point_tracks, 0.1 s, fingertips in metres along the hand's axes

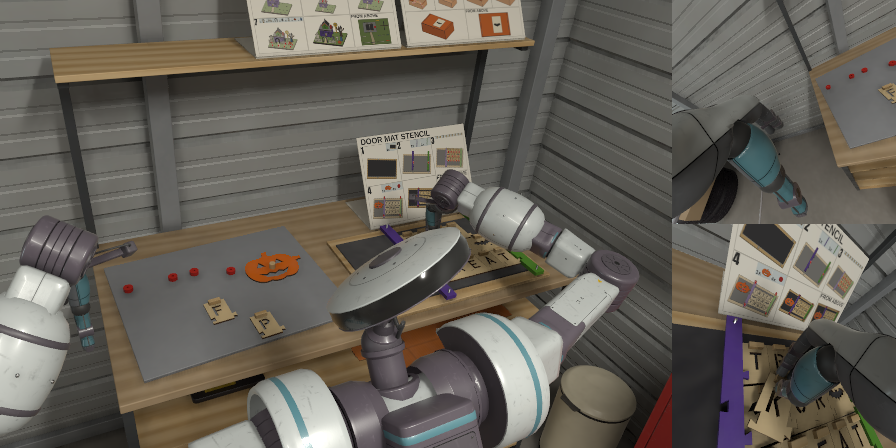R 292 35 1789, -4 86 52, 12 -51 85, 6, tips 21 44 153, 28 70 154, 6 71 154. L -470 170 1041, -6 85 52, 65 43 -62, 119, tips 21 14 152, 30 -130 154, 6 -130 154. Base. Camera 1021, 6 -85 -53
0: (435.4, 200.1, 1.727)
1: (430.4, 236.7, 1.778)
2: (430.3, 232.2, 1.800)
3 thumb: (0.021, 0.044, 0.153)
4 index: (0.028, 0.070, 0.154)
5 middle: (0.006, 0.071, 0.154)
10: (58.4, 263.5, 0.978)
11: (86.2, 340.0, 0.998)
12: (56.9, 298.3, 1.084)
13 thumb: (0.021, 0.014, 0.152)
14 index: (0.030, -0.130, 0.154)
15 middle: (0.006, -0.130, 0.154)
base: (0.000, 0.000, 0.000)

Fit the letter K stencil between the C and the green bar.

0: (445.8, 194.3, 1.763)
1: (440.9, 229.7, 1.817)
2: (439.7, 226.3, 1.834)
3 thumb: (0.024, 0.068, 0.144)
4 index: (0.029, 0.054, 0.148)
5 middle: (0.006, 0.063, 0.150)
10: (58.7, 263.3, 0.978)
11: (86.3, 339.8, 0.998)
12: (57.0, 298.2, 1.084)
